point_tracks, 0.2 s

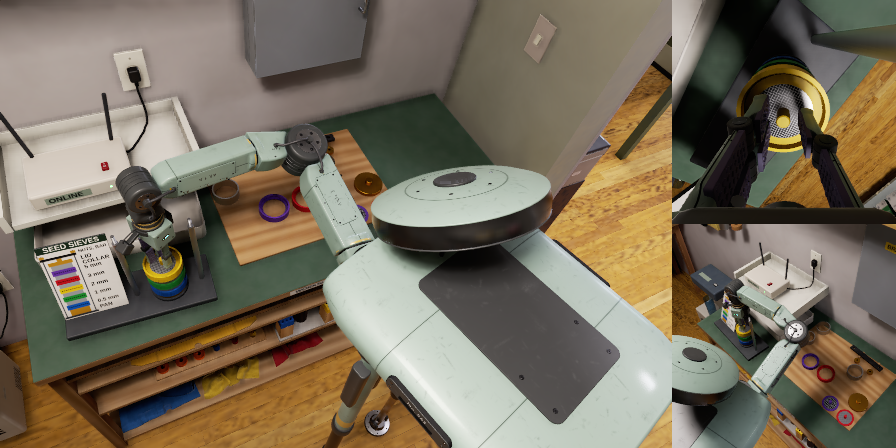R -408 78 1161, -11 59 80, 82 51 -26, 26. Base. Camera 1975, 11 -59 -80
0: (150.3, 226.3, 1.065)
1: (152.9, 251.1, 1.167)
2: (167.4, 261.6, 1.155)
base: (0.000, 0.000, 0.000)

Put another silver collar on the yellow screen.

0: (149.6, 224.1, 1.059)
1: (152.3, 249.2, 1.161)
2: (166.8, 259.7, 1.149)
